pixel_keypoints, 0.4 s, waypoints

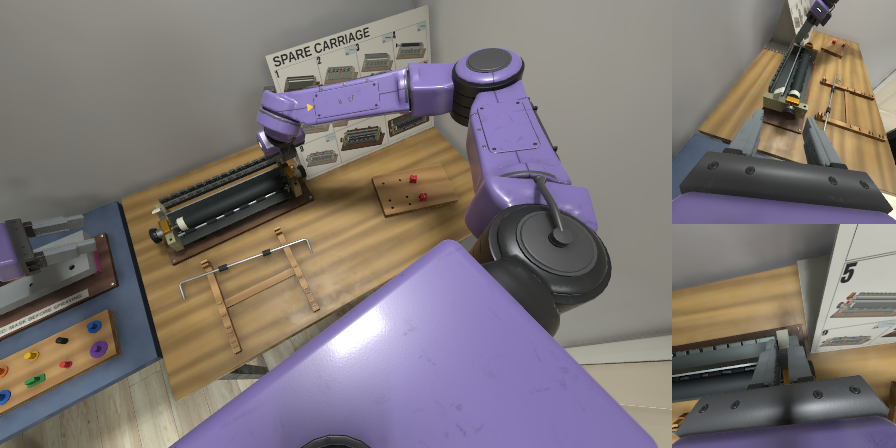R -139 -176 749, -19 12 98, 87 -44 22, 16. L -497 19 584, 67 -26 69, 63 69 -35, 56. Base. Head -36 63. Camera 1498, 0 -46 -89

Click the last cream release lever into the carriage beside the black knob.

R445368501436402499454391503 L157542499254534500241493500 B500500501
